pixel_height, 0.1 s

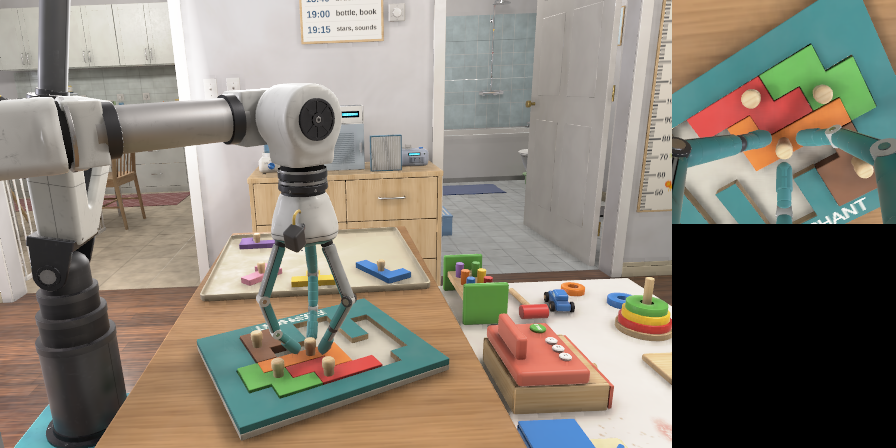R -47 324 600, -1 100 2, -83 -2 56, 28, tips 0 -20 199, 17 10 199, -18 10 200. Base. Camera 366, -1 27 96, 100 4 0

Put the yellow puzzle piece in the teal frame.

R309330054500500500501t500500500i500500500m500500500
